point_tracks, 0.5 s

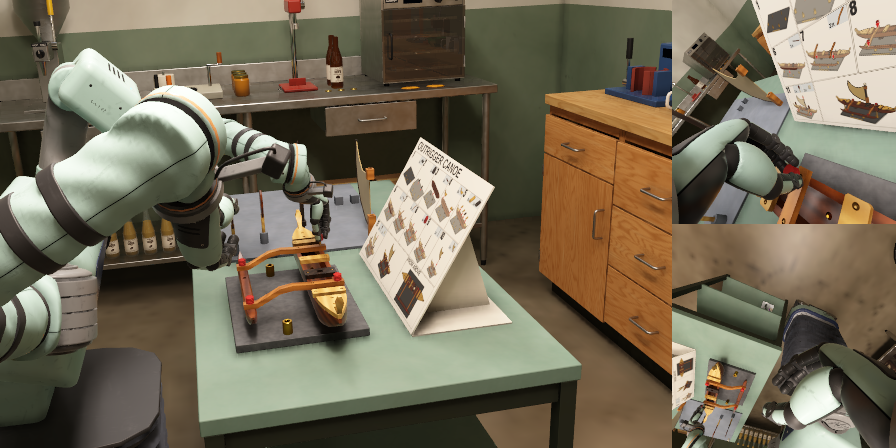R -111 1 773, 16 -18 97, -22 95 21, 20, tips 13 23 105, 20 56 106, 5 56 105. L -32 22 1535, 8 95 31, -32 32 -89, 8, tips 12 -29 105, 20 -48 105, 5 -50 106. Base. Camera 626, -5 -95 -32
0: (186.3, 248.5, 0.657)
1: (231.2, 205.5, 0.769)
2: (223.9, 242.2, 0.778)
3: (0.013, 0.023, 0.105)
4: (0.020, 0.056, 0.106)
5: (0.005, 0.056, 0.105)
10: (314.1, 177.5, 1.497)
11: (316.9, 236.0, 1.523)
12: (321.5, 231.5, 1.547)
13: (0.012, -0.029, 0.105)
14: (0.020, -0.048, 0.105)
15: (0.005, -0.050, 0.106)
base: (0.000, 0.000, 0.000)

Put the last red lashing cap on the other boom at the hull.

0: (186.3, 248.4, 0.657)
1: (231.1, 205.5, 0.769)
2: (223.8, 242.0, 0.778)
3: (0.012, 0.024, 0.104)
4: (0.020, 0.056, 0.105)
5: (0.006, 0.056, 0.106)
10: (314.7, 182.1, 1.500)
11: (317.9, 239.9, 1.529)
12: (321.2, 236.6, 1.547)
13: (0.012, -0.034, 0.103)
14: (0.020, -0.045, 0.105)
15: (0.005, -0.046, 0.104)
